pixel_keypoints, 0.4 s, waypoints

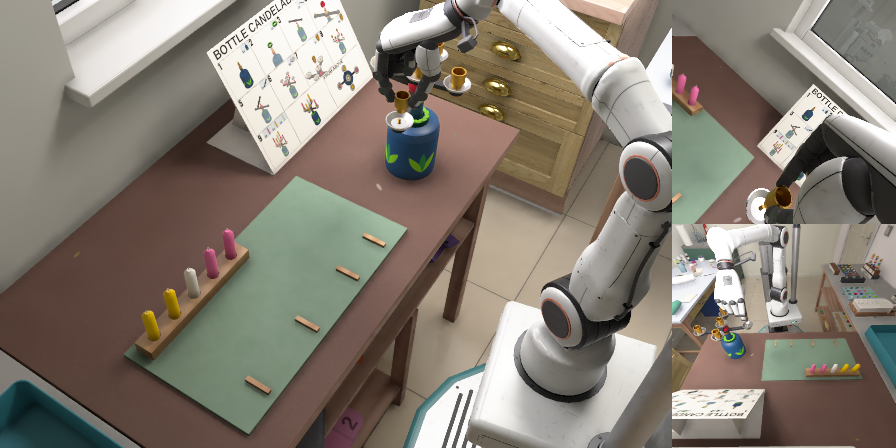R 124 -238 1382, -1 67 74, -93 -29 24, 10, tips 22 44 176, 22 88 178, 9 64 89, -14 61 80, -31 59 72. Camera 1934, 1 -66 -75

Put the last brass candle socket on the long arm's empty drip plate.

R571229500570313501559309500t501513496i502488496m500499501r500500500l501500500
